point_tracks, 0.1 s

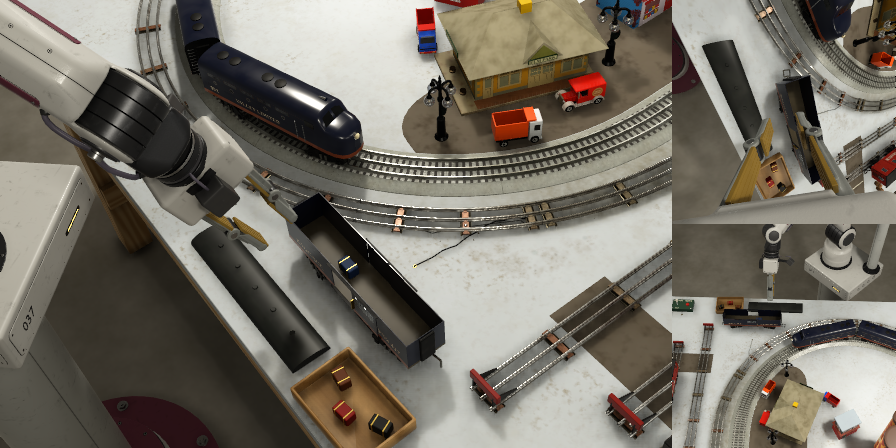R -82 -1 1101, 45 37 81, 73 -68 -9, 37. Camera 983, -11 -62 -77
0: (211.9, 181.5, 1.003)
1: (250.1, 238.2, 1.104)
2: (284.2, 206.1, 1.099)

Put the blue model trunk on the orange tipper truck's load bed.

0: (233.3, 179.7, 1.001)
1: (274.6, 240.8, 1.096)
2: (297.8, 199.9, 1.103)
